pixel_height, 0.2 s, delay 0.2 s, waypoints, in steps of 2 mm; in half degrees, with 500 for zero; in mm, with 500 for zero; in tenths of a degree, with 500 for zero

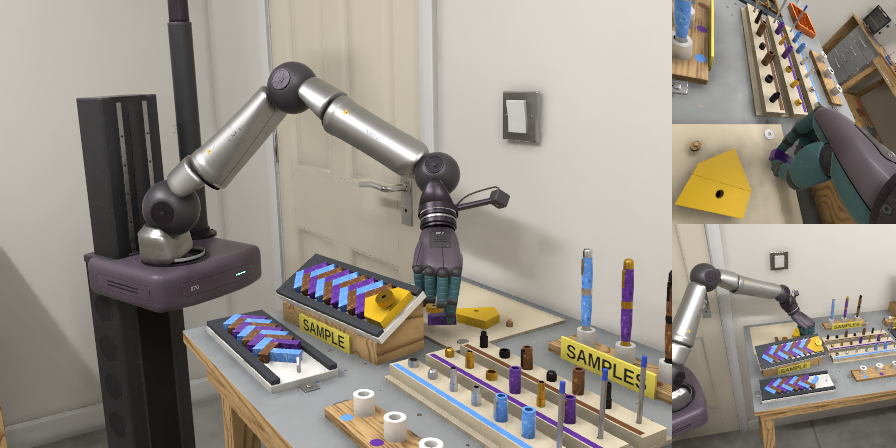R 164 396 1076, 0 100 0, -13 0 -99, 2, tips 15 34 124, 16 59 125, 6 44 71, -10 40 63, -21 39 56. Base. Camera 1295, -1 22 98, 100 4 0

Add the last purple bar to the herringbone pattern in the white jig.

R433263493500485500498t501512496i502488496m500500496r500500496l500500498 B500499500
